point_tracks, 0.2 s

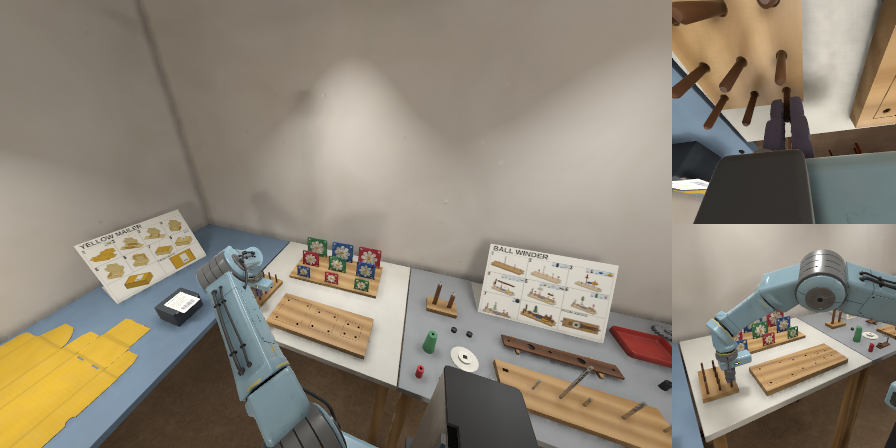R -346 308 996, 0 87 50, 94 17 -30, 6. Base. Camera 817, 0 -87 -50
0: (252.2, 271.7, 0.936)
1: (254.8, 291.4, 1.000)
2: (259.8, 293.0, 0.992)
base: (0.000, 0.000, 0.000)

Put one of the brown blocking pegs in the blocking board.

0: (252.2, 271.5, 0.936)
1: (255.4, 291.4, 0.999)
2: (259.1, 292.6, 0.993)
